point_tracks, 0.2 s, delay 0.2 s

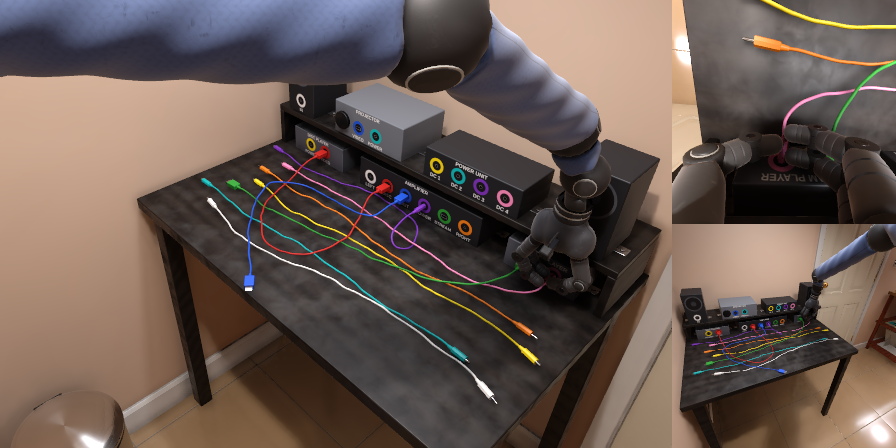R 406 113 1092, 1 73 68, -71 -47 51, 1, tips 0 -13 160, 15 9 160, -15 12 162. Base. Camera 775, 1 -80 -60
0: (560.7, 237.2, 1.010)
1: (549.3, 284.1, 1.087)
2: (539.5, 278.4, 1.098)
3: (0.000, -0.013, 0.160)
4: (0.015, 0.009, 0.160)
5: (-0.015, 0.012, 0.162)
base: (0.000, 0.000, 0.000)

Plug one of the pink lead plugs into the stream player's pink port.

0: (560.8, 237.0, 1.009)
1: (554.3, 286.8, 1.081)
2: (535.0, 275.6, 1.102)
3: (0.000, -0.023, 0.159)
4: (0.015, 0.021, 0.160)
5: (-0.015, 0.021, 0.160)
